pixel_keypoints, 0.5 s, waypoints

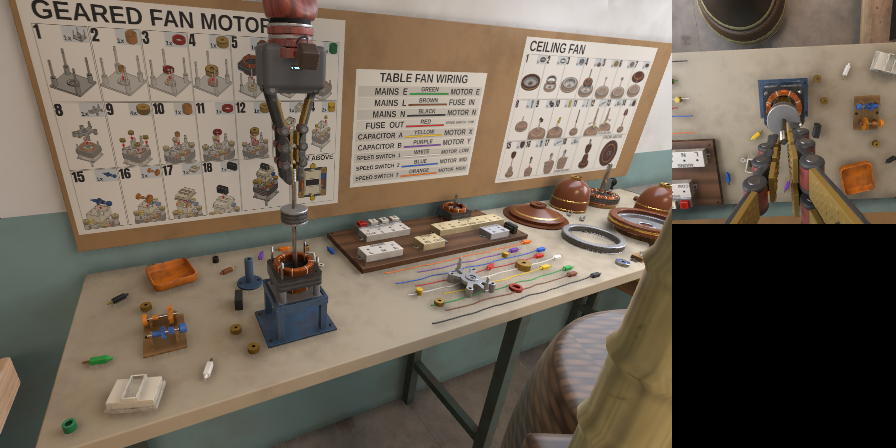R -70 -87 591, -4 91 40, -91 13 -39, 7. Camera 459, 4 -91 -41

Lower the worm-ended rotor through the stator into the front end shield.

R455324516461438513449440517
